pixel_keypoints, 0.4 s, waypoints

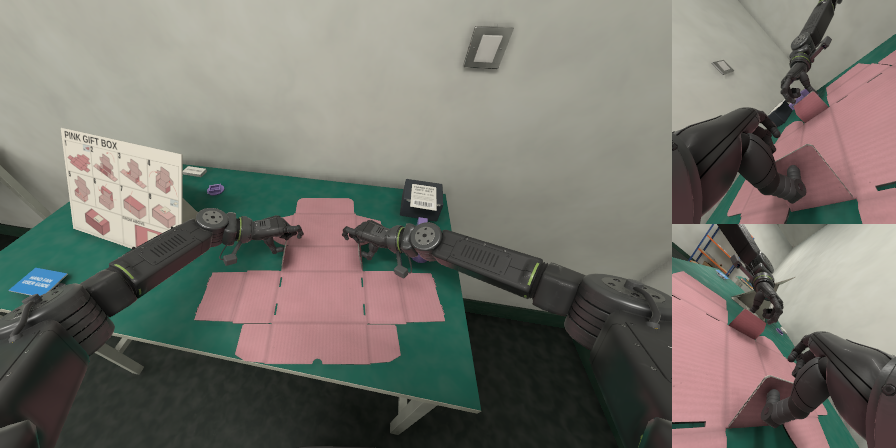R 48 60 698, -43 44 79, -75 -65 -5, 30, tips 17 11 91, 13 70 91, 5 37 62, -8 34 56, -18 33 50. L -119 54 705, 47 50 72, -83 53 17, 29, tips 16 -11 90, 13 -70 92, 5 -37 63, -8 -34 56, -18 -33 50. Base. Camera 601, 0 -70 -71

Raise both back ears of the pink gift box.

R536505500520543500504521500t498495500i500501500m500500501r500500500l500500500 L446507527465546525481530523t498505501i500500500m500500500r500500500l501500500 B500499500
